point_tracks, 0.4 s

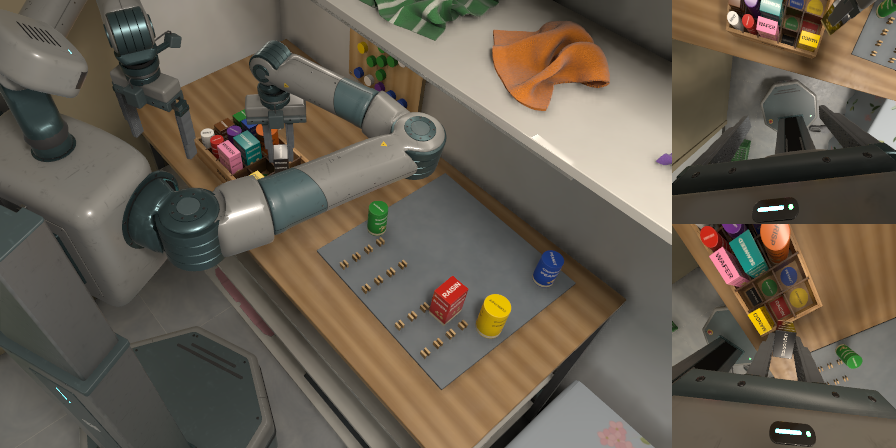R -130 -162 1363, 0 62 79, 100 -4 4, 34. L -358 -174 1202, -1 62 79, 89 37 -28, 128. Base. Camera 1177, 0 -62 -79
0: (275.9, 115.2, 1.269)
1: (268.5, 154.6, 1.362)
2: (291.3, 153.7, 1.364)
10: (148.5, 93.5, 1.108)
11: (191.8, 151.2, 1.181)
12: (134.5, 128.0, 1.223)
base: (0.000, 0.000, 0.000)

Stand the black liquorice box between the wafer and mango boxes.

0: (250.7, 104.2, 1.284)
1: (246.2, 146.3, 1.373)
2: (266.3, 140.5, 1.385)
10: (148.1, 93.4, 1.108)
11: (191.5, 151.1, 1.181)
12: (134.4, 128.0, 1.223)
